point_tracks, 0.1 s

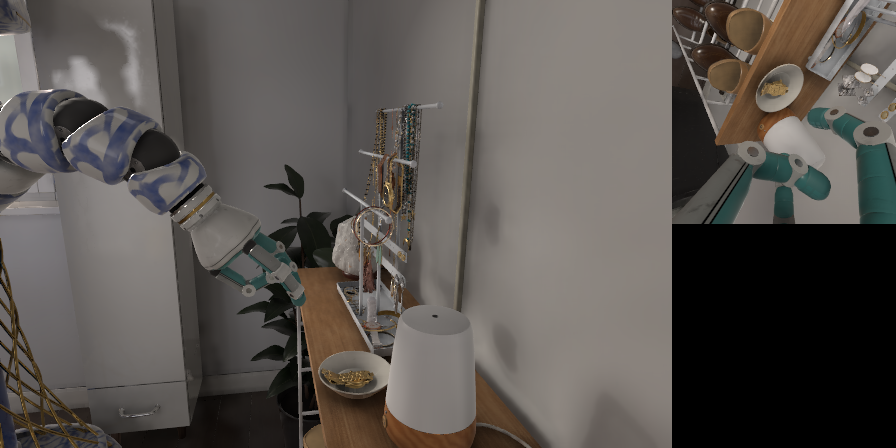R -71 97 562, 63 72 30, 76 -66 0, 48, tips 0 28 102, 29 17 147, -29 17 146. Camera 370, 0 -97 -23
0: (220.4, 231.6, 0.526)
1: (264.2, 311.1, 0.562)
2: (301.8, 278.4, 0.562)
3: (0.000, 0.028, 0.102)
4: (0.029, 0.017, 0.147)
5: (-0.029, 0.017, 0.146)

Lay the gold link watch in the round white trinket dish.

done
